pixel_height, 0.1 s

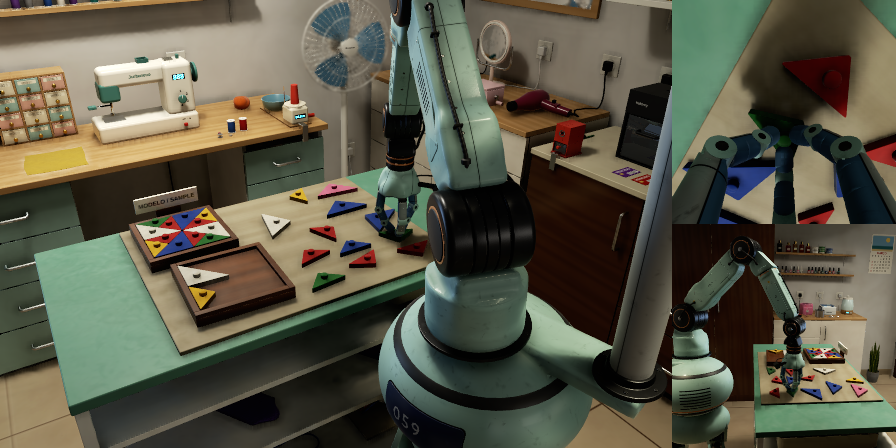R 130 633 1153, 0 100 1, -81 1 -59, 12, tips 0 -13 147, 12 7 147, -12 7 148. Base. Camera 672, -1 48 88, 100 1 0

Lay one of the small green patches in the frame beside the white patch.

R394218062500499501488t500506497i491494495m506496496 B500500500
